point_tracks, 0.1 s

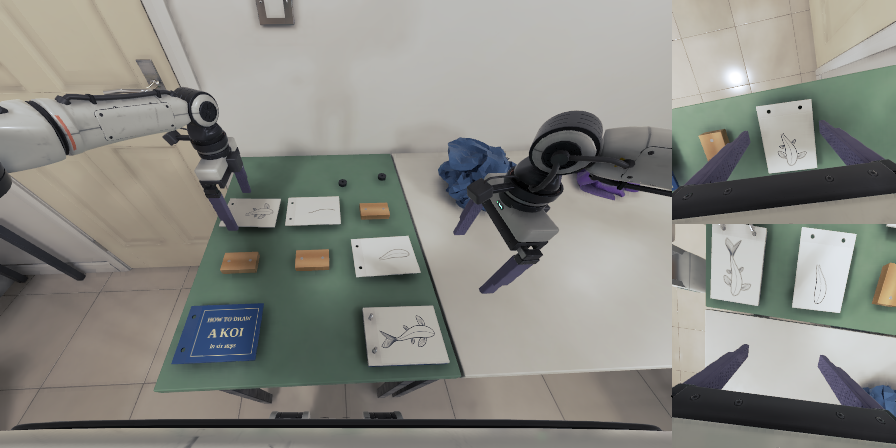R 283 67 493, 0 64 76, -4 -76 64, 128. L -258 -48 640, 1 65 76, 0 -76 65, 128. Base. Head 0 50. Camera 509, 0 -64 -77
0: (503.6, 216.9, 0.401)
1: (488.8, 289.4, 0.445)
2: (458.9, 227.7, 0.541)
10: (221.9, 168.3, 0.549)
11: (245.1, 186.8, 0.688)
12: (230.5, 226.6, 0.592)
base: (0.000, 0.000, 0.000)
head: (0.001, 0.873)

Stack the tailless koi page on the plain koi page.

0: (503.6, 217.0, 0.401)
1: (488.8, 289.6, 0.445)
2: (458.9, 227.9, 0.541)
10: (221.4, 168.9, 0.553)
11: (244.4, 186.8, 0.692)
12: (230.0, 226.5, 0.598)
